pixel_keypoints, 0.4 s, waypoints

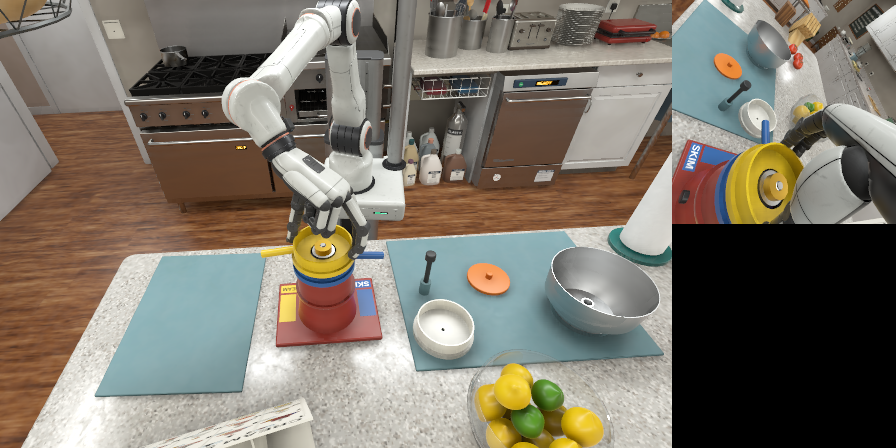R -26 34 745, -3 89 46, 94 18 -29, 115, tips 21 -3 178, 34 133 178, 9 134 178, -15 61 80, -31 60 72. Base. Camera 1653, -3 -77 -64

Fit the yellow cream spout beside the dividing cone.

R487440499456513500520533498t500497500i500503500m500504500r500500500l501500500 B500500500
